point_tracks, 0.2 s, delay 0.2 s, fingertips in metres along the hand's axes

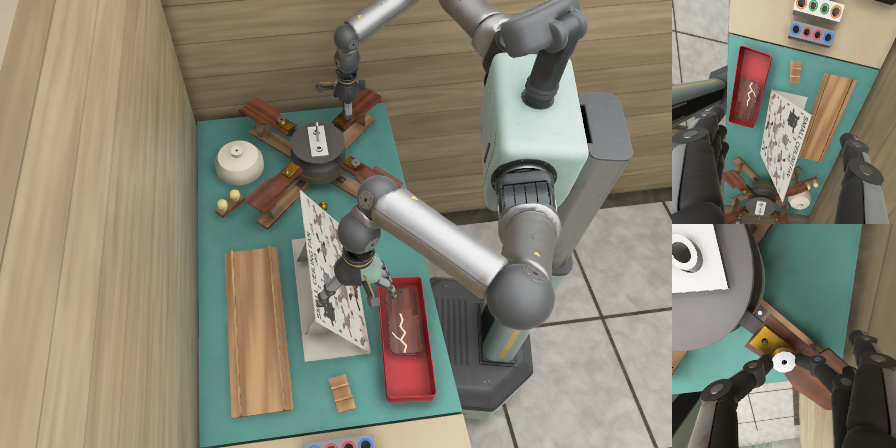R 33 -368 1950, 0 49 87, -14 -86 48, 20, tips 0 -20 144, 23 79 145, 0 18 146, -23 77 145. L 42 144 1255, 1 56 83, -96 22 -14, 126, tips 0 76 145, 23 -74 147, 0 -74 147, -23 -74 147. Base. Camera 1565, 0 -56 -83
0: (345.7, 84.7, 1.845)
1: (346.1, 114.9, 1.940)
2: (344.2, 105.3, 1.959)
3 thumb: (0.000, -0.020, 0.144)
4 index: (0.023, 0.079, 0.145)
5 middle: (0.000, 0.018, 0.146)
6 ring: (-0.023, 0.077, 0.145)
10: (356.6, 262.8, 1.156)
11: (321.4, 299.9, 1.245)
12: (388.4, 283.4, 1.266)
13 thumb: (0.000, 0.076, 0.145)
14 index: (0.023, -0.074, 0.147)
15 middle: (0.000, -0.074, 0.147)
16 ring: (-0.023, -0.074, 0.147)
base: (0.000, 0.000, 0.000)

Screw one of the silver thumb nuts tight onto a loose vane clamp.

0: (343.7, 84.2, 1.846)
1: (342.6, 112.4, 1.945)
2: (348.0, 107.8, 1.954)
3 thumb: (0.000, -0.006, 0.139)
5 middle: (0.000, -0.003, 0.136)
10: (356.6, 262.8, 1.156)
11: (321.5, 299.9, 1.245)
12: (388.4, 283.4, 1.266)
